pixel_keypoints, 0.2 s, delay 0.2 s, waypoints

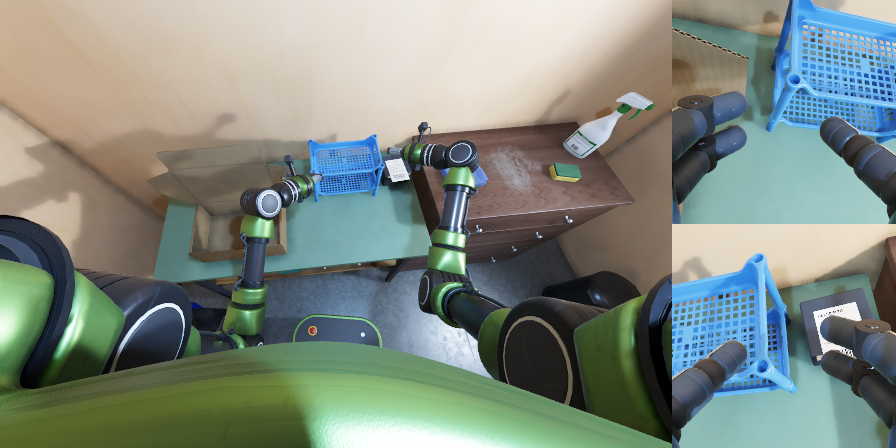R 217 -248 828, -17 -37 91, 99 -3 17, 44, tips 0 -31 146, 12 30 146, -12 30 146. L -102 -147 780, 1 -39 92, 98 -15 -8, 44, tips 0 31 145, 12 -30 147, -12 -30 147. Base. Camera 1702, 0 -44 -90

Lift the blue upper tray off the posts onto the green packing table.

R577405542552398536571398537t500501501i500499500m500499500 L463453544476437539460441538t500500500i500500500m500500500 B500500499
